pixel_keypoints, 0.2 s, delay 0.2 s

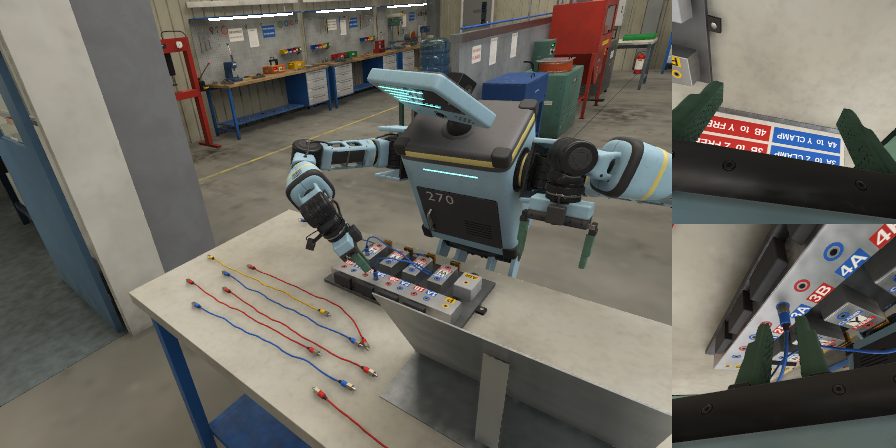R 78 109 1058, 59 69 42, -8 -46 88, 23. L 459 64 837, -3 95 31, 76 22 -61, 110. Base. Camera 686, -10 -89 -45

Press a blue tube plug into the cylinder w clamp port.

R486484470514538471512526472 L724462500 B500500500
